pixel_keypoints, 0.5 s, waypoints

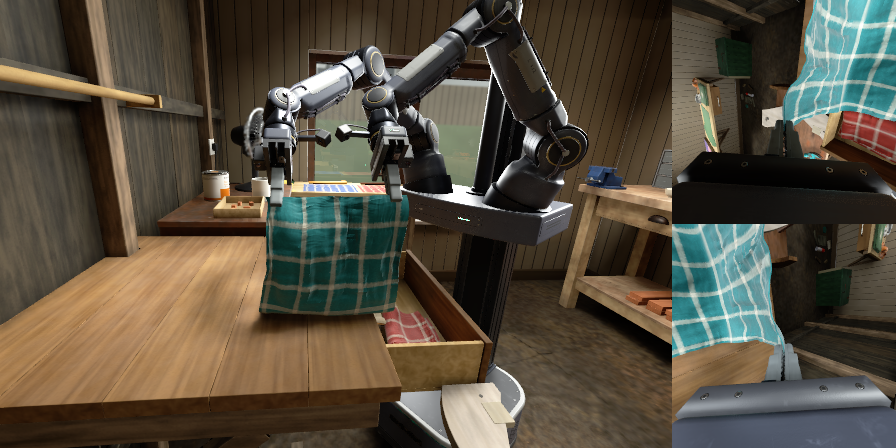R -104 -39 547, 4 88 -47, 10 -47 -88, 2. L 106 -48 565, 5 88 -46, -9 47 88, 2. Base. Camera 1156, 4 -96 -28

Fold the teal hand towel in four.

R442403464439492466438486472 L552399466559485467561479474 B500500500
